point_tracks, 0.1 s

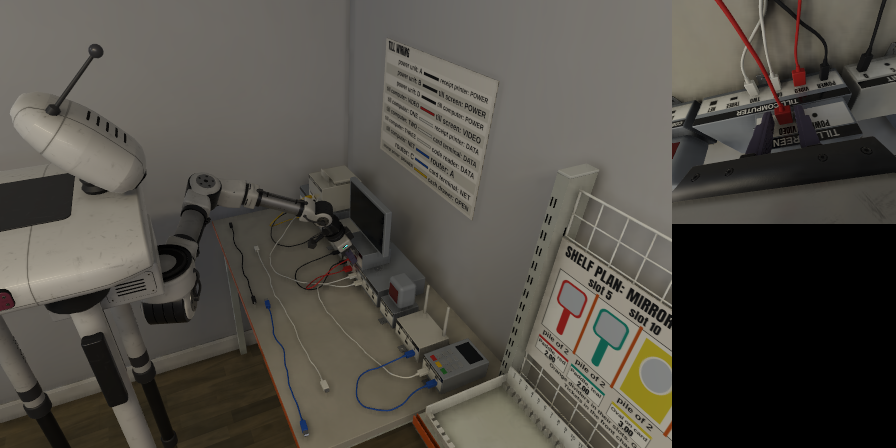R 51 112 1563, 41 64 65, -41 -50 76, 30. Base. Camera 1850, 0 -84 -55
0: (335.3, 233.8, 1.485)
1: (353.0, 259.8, 1.544)
2: (346.7, 251.7, 1.582)
base: (0.000, 0.000, 0.000)

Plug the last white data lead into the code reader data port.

0: (331.1, 230.2, 1.467)
1: (349.2, 256.9, 1.525)
2: (343.1, 248.7, 1.563)
